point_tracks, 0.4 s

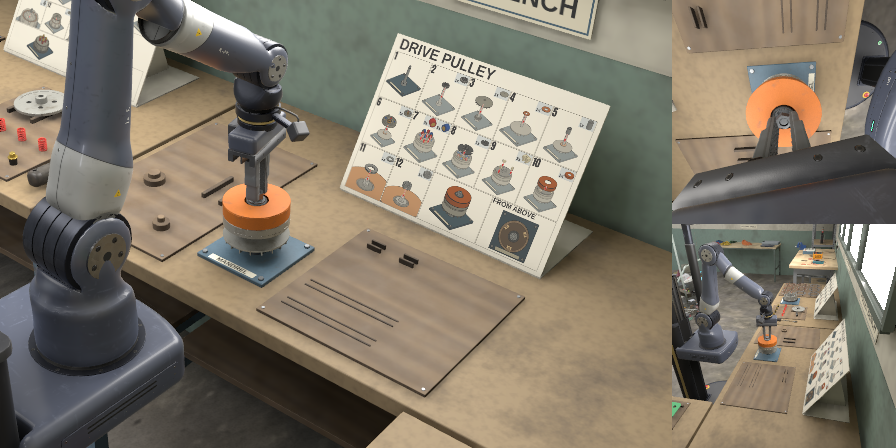R -127 -56 1695, -5 84 54, -39 48 -78, 18. Base. Camera 1000, 5 -84 -54
0: (256.9, 121.5, 1.630)
1: (261.2, 182.8, 1.710)
2: (250.4, 193.6, 1.680)
base: (0.000, 0.000, 0.000)

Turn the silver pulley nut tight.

0: (256.6, 121.7, 1.631)
1: (265.5, 187.7, 1.699)
2: (246.7, 189.0, 1.692)
